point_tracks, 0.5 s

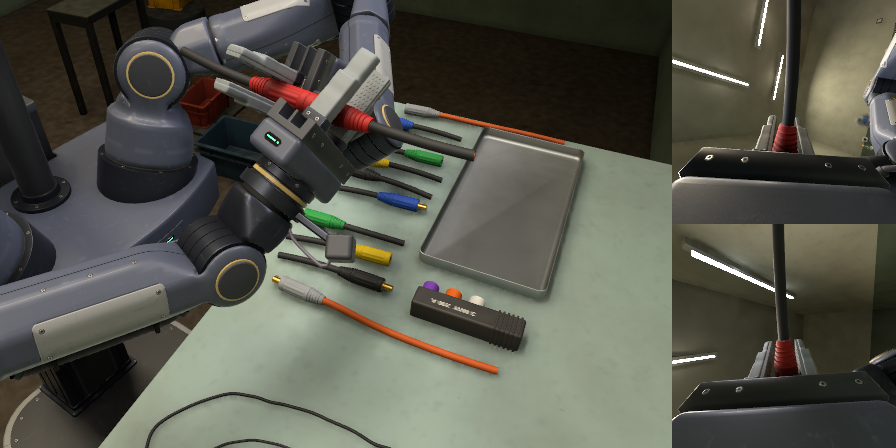R 32 -140 556, 63 -78 1, 33 28 90, 31. L -91 -139 540, -58 -14 -80, -38 92 12, 21. Camera 640, 1 -75 -66
0: (288.6, 173.7, 0.554)
1: (360.8, 60.1, 0.533)
2: (376.0, 87.4, 0.578)
10: (315.4, 109.6, 0.637)
11: (227.8, 92.5, 0.543)
12: (244.0, 49.8, 0.538)

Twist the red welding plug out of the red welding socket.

0: (249.8, 191.8, 0.523)
1: (335.4, 87.1, 0.536)
2: (344.6, 124.0, 0.578)
10: (315.2, 109.2, 0.636)
11: (231.4, 81.3, 0.541)
12: (239.2, 60.5, 0.538)
